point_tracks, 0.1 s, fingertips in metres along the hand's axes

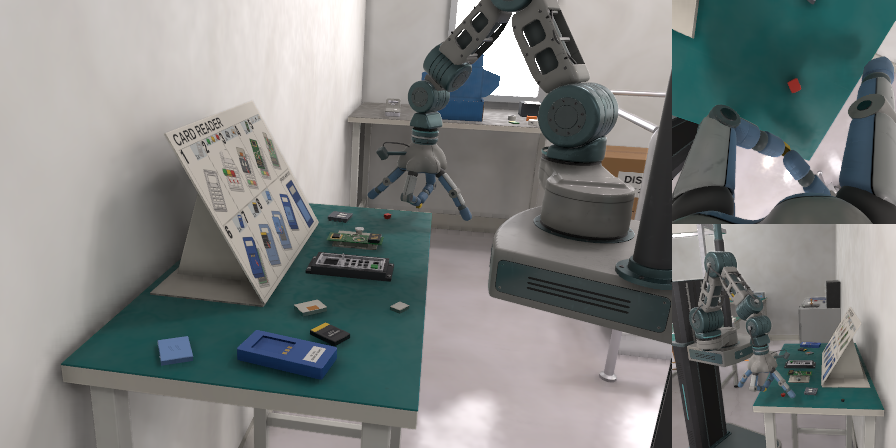R 190 -34 1398, -5 94 33, 53 -25 81, 6, tips 0 -12 128, 121 0 141, 0 12 128, -118 0 143. Base. Camera 429, 3 -95 -32
0: (421.6, 158.1, 1.359)
1: (414.3, 209.9, 1.388)
2: (419.0, 207.3, 1.409)
3 thumb: (0.000, -0.012, 0.128)
4 index: (0.121, 0.000, 0.141)
5 middle: (0.000, 0.012, 0.128)
6 ring: (-0.118, 0.000, 0.143)
base: (0.000, 0.000, 0.000)

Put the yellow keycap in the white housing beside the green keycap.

0: (416.3, 158.5, 1.304)
1: (409.0, 212.2, 1.335)
2: (412.8, 209.7, 1.353)
3 thumb: (0.000, -0.011, 0.126)
4 index: (0.122, 0.000, 0.140)
5 middle: (0.000, 0.010, 0.127)
